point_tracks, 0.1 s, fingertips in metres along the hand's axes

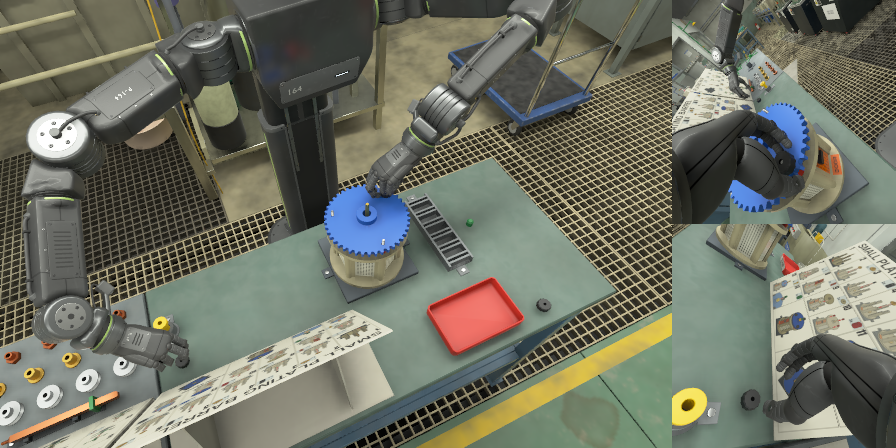R -320 245 755, 6 57 82, 99 6 -11, 36, tips 13 15 104, 20 64 105, 5 63 105, -8 34 56, -18 33 50. L 106 -77 826, 5 57 82, 92 -35 19, 34, tips 13 -16 105, 20 -63 105, 5 -62 105, -8 -34 55, -18 -33 50. Base. Camera 824, -6 -56 -82
0: (139.8, 328.8, 0.656)
1: (155.1, 349.0, 0.758)
2: (182.6, 351.8, 0.752)
3 thumb: (0.013, 0.015, 0.104)
4 index: (0.020, 0.064, 0.105)
5 middle: (0.005, 0.063, 0.105)
6 ring: (-0.008, 0.034, 0.056)
7 little: (-0.018, 0.033, 0.050)
10: (388.5, 144.7, 0.728)
11: (396.5, 182.2, 0.831)
12: (373.6, 190.8, 0.821)
13 thumb: (0.013, -0.016, 0.105)
14 index: (0.020, -0.063, 0.105)
15 middle: (0.005, -0.062, 0.105)
16 ring: (-0.008, -0.034, 0.055)
17 little: (-0.018, -0.033, 0.050)
base: (0.000, 0.000, 0.000)

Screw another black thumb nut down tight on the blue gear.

0: (139.5, 329.9, 0.656)
1: (154.9, 349.9, 0.758)
2: (182.4, 352.7, 0.752)
3 thumb: (0.013, 0.015, 0.105)
4 index: (0.020, 0.063, 0.105)
6 ring: (-0.009, 0.034, 0.055)
7 little: (-0.018, 0.032, 0.050)
10: (395.7, 158.1, 0.708)
11: (402.7, 194.8, 0.812)
12: (379.7, 203.6, 0.802)
15 middle: (0.005, -0.061, 0.104)
